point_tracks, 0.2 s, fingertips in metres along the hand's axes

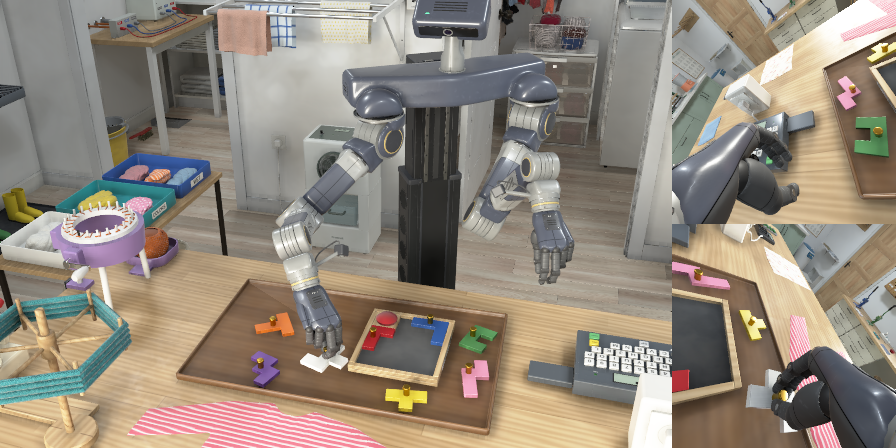R -18 259 1502, 2 89 45, 49 38 -78, 4, tips 16 36 124, 24 55 125, 7 54 126, -9 40 58, -21 40 52. L 456 109 1609, 3 89 46, -10 -45 89, 28, tips 15 -25 125, 23 -68 125, 6 -68 125, -10 -40 66, -21 -39 59. Base. Camera 999, -3 -89 -46
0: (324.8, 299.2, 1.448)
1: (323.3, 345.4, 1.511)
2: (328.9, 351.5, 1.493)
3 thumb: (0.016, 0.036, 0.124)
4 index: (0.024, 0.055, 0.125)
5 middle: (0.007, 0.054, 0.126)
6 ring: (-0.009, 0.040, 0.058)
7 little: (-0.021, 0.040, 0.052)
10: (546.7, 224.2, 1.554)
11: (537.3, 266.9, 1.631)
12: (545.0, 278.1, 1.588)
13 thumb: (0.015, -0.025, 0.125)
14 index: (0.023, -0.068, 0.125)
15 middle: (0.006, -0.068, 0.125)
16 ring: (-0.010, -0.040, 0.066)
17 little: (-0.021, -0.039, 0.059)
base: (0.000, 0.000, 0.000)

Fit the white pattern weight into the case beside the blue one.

0: (346.8, 288.5, 1.473)
1: (345.5, 334.8, 1.535)
2: (347.9, 340.2, 1.517)
3 thumb: (0.016, 0.048, 0.120)
4 index: (0.022, 0.048, 0.122)
5 middle: (0.006, 0.048, 0.123)
6 ring: (-0.010, 0.041, 0.057)
7 little: (-0.021, 0.041, 0.052)
10: (546.9, 224.3, 1.554)
11: (537.4, 267.0, 1.631)
12: (545.2, 278.2, 1.588)
14 index: (0.023, -0.069, 0.125)
